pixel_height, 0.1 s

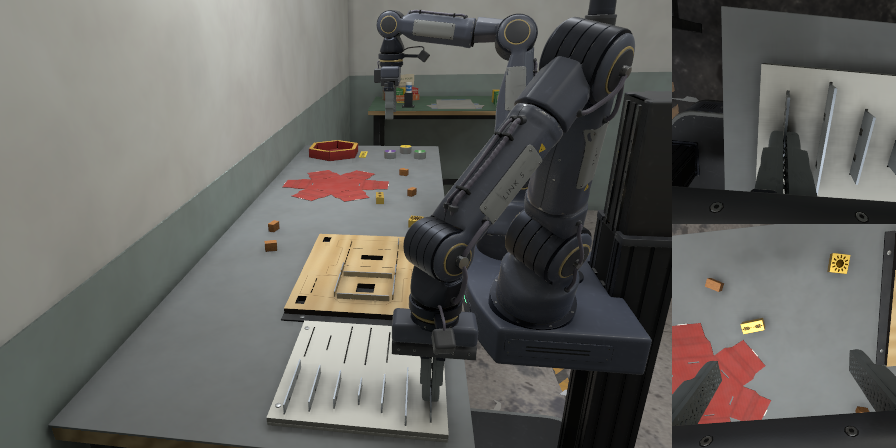R 145 236 1422, 0 100 0, -17 0 -99, 110. L 122 495 587, 0 100 0, -99 0 16, 1. Base. Camera 512, -1 37 93, 100 3 0

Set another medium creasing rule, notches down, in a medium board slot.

R390110276500500500500 L430384027500500500499 B500500500
